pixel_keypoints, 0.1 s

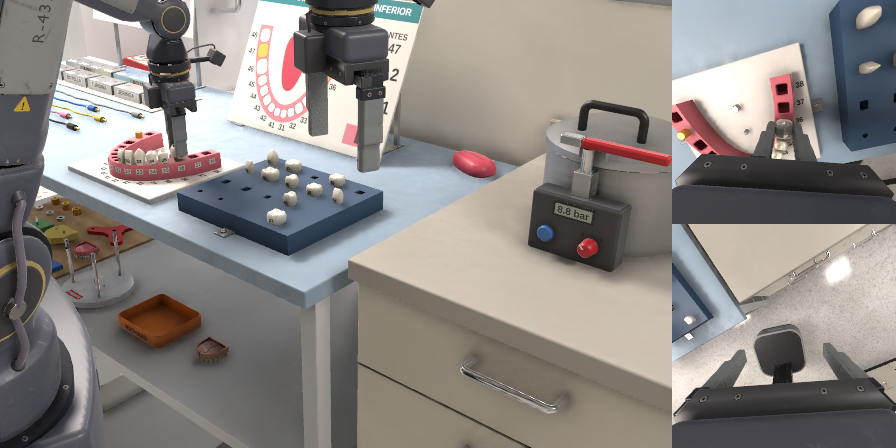R 6 -86 799, 1 90 43, 42 38 -82, 110. L -276 -136 1358, 1 90 43, 48 37 -79, 24. Base. Camera 511, -1 -91 -42

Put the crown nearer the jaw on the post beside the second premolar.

R505198500 L334284502342387509339382494 B500500500
